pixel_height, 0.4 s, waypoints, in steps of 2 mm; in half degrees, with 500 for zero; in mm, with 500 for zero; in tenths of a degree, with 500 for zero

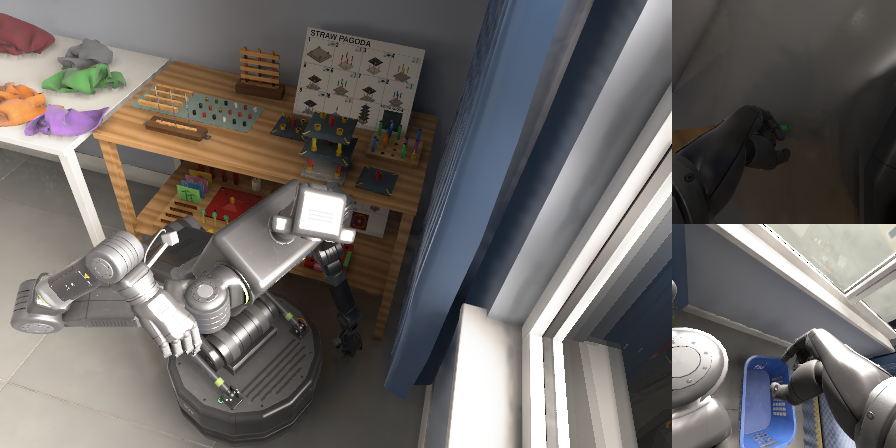R -230 857 519, 0 100 0, 84 0 -55, 23, tips 15 20 125, 15 73 125, 7 44 74, -10 40 66, -22 39 59. L 151 1712 1042, -46 85 24, -77 -52 37, 0, tips 9 -40 124, 18 -62 107, 6 -43 74, -9 -27 79, -34 -117 93. Base. Camera 1757, 6 70 71, 100 -8 0

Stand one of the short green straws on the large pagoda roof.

R181342450500500500500t500500500i500500500m500500500r500500500l500500500 L341352018503474485500t499500500i500500500m500500500r500497493l500500500
